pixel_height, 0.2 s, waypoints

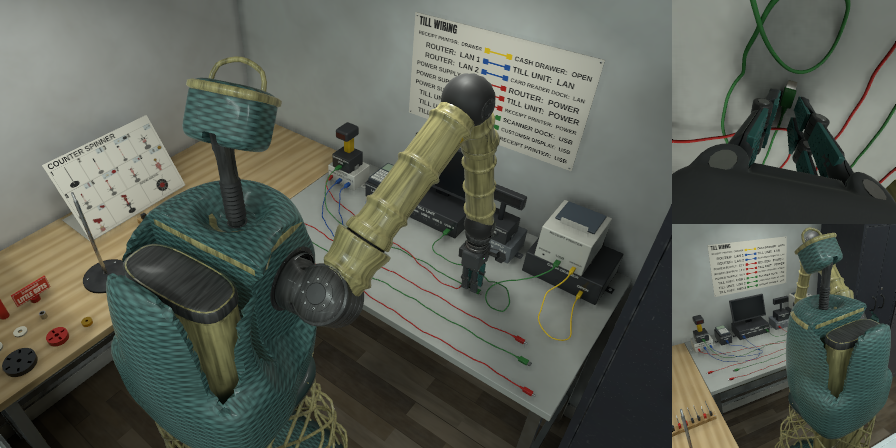R 391 1283 1204, 3 100 -3, -62 0 -78, 22. Base. Camera 1314, -2 65 76, 100 3 0

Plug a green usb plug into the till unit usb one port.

R469283020500500500499 B500500500
